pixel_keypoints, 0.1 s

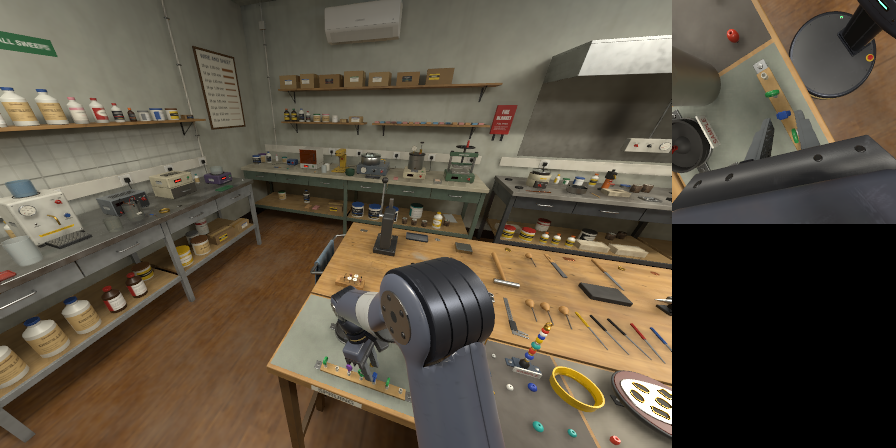R 99 404 623, 31 91 25, -53 39 -76, 33. Base. Camera 709, 0 -89 -46

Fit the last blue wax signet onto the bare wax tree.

R522664502538703501530728500
